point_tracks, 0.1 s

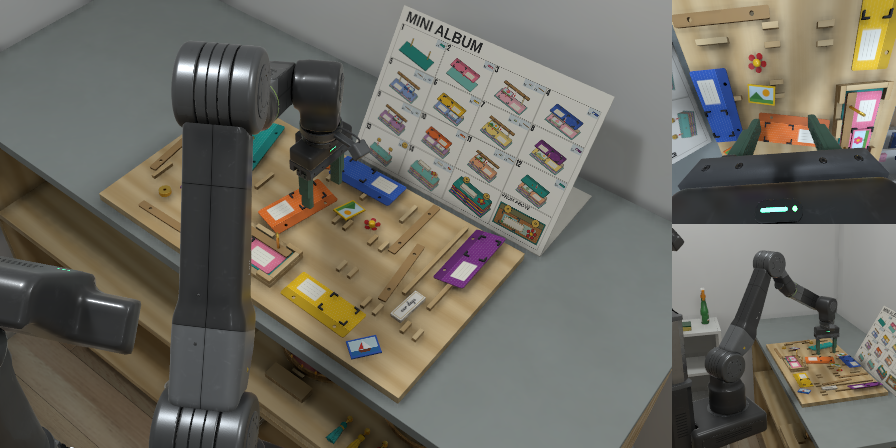R -24 -62 1492, 0 68 73, -63 57 -53, 68. Camera 1145, 0 -68 -74
0: (320.2, 135.4, 1.405)
1: (336.9, 174.2, 1.516)
2: (304.8, 201.5, 1.469)

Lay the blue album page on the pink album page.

0: (346.5, 126.6, 1.448)
1: (361.1, 164.6, 1.559)
2: (330.6, 191.0, 1.513)
